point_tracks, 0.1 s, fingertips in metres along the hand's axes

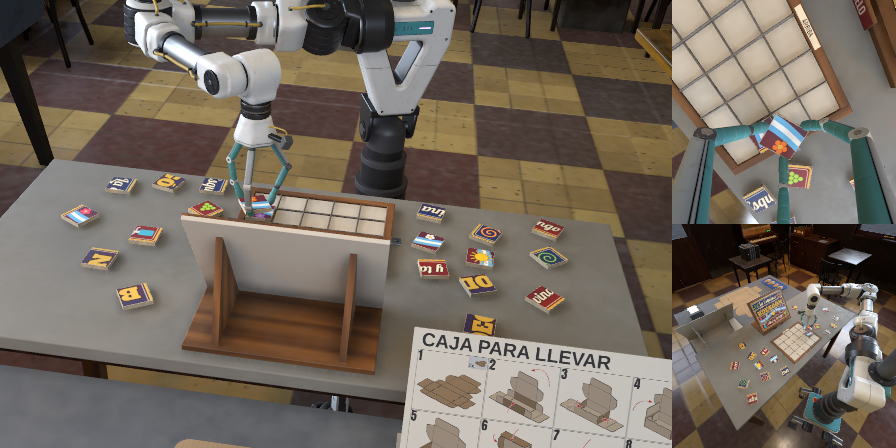R -170 -45 1663, -7 84 54, -92 15 -35, 56, tips 0 -32 198, 31 17 199, -32 17 199. Base. Camera 936, 6 -84 -54
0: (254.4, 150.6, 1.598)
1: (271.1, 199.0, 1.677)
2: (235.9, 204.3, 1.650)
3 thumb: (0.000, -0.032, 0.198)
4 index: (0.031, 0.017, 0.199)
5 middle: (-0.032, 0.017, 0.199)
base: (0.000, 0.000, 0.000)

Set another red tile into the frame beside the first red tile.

0: (278.7, 150.9, 1.623)
1: (292.0, 201.7, 1.690)
2: (262.7, 200.6, 1.686)
3 thumb: (0.000, -0.024, 0.196)
4 index: (0.014, 0.010, 0.195)
5 middle: (-0.014, 0.010, 0.195)
